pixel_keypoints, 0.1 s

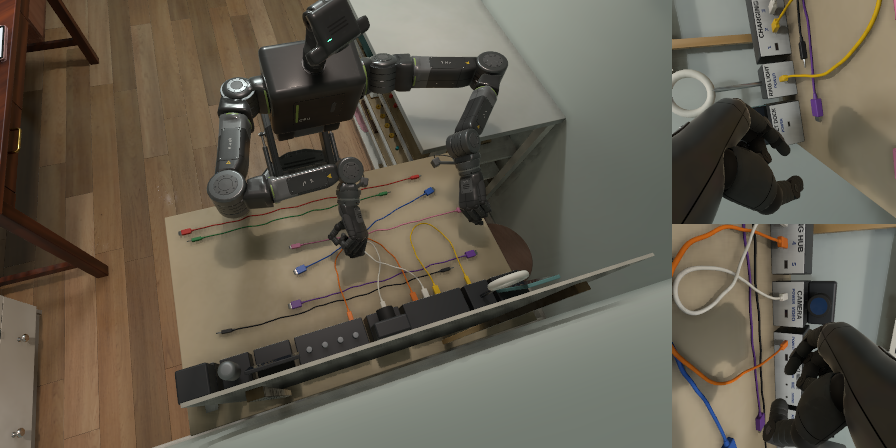R 12 75 980, -52 76 39, 71 64 -29, 16, tips 17 24 106, 17 66 108, 7 43 74, -10 40 66, -21 39 59. L 428 -23 1049, 67 59 46, 43 -81 41, 14, tips 15 -27 124, 15 -67 126, 6 -44 75, -10 -40 66, -21 -39 60. Base. Camera 997, 6 -43 -90

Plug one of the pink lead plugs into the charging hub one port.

R519487500490528502496539504t501501500i500499500m500500501r500500499l500500501 L618448500640475505640486508t500500500i500499500m500501500r500500500l499500500
